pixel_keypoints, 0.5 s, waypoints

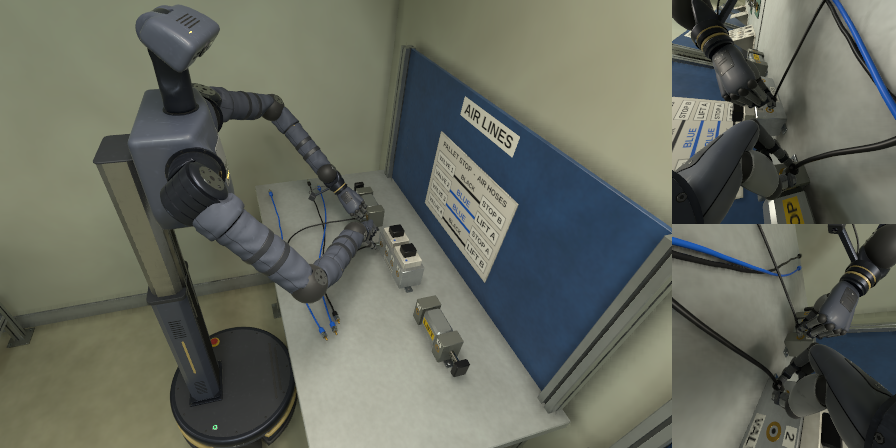R 134 72 1383, 58 52 63, -24 -63 74, 3, tips 17 34 124, 17 59 125, 6 45 63, -10 43 56, -22 42 50. L 96 -23 1492, 52 49 70, -38 -60 70, 6, tips 12 -25 125, 17 -47 124, 6 -45 62, -10 -43 56, -22 -42 51. Base. Camera 1854, 3 -76 -64

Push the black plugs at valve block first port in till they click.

R520503501538529504537526498t504531486i504471486m500500500r500500500l501499501 L510466502524488499526491505t507461485i507531481m500500500r500500500l500500500 B500500500
